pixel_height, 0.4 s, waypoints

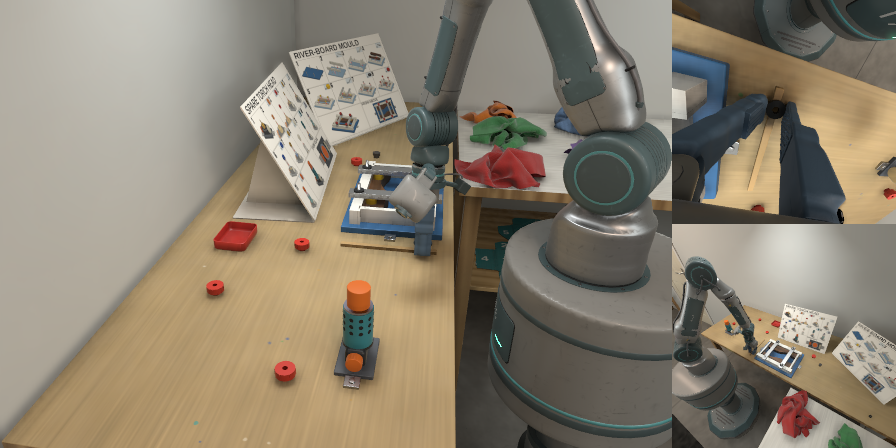R 173 582 964, -2 99 -17, -17 -17 -97, 22. Base. Camera 598, 0 48 88, 100 0 0

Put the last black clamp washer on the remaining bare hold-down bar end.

R425212080500501500478 B500500500
